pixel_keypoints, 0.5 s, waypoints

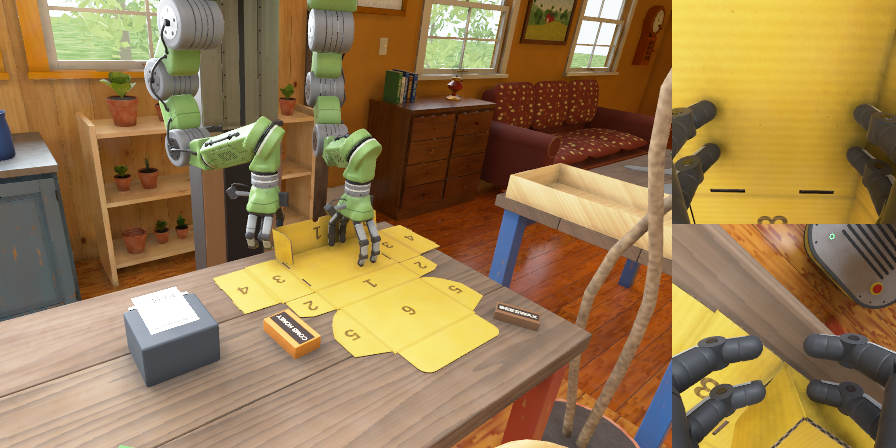R -165 49 1075, -4 92 38, 16 -37 91, 26, tips 18 -21 131, 18 21 131, -18 24 131, -18 -22 131. L 39 63 1129, -7 91 41, -60 -37 71, 100, tips 19 59 147, 18 -57 146, -18 -59 146, -18 60 146. Base. Camera 538, 7 -91 -41

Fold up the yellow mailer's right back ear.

R408471445402553449416537456t500494500i500506500m500503500r500495500 L524465491501519490538548493t500500500i500495500m500500500r500490502 B500500500
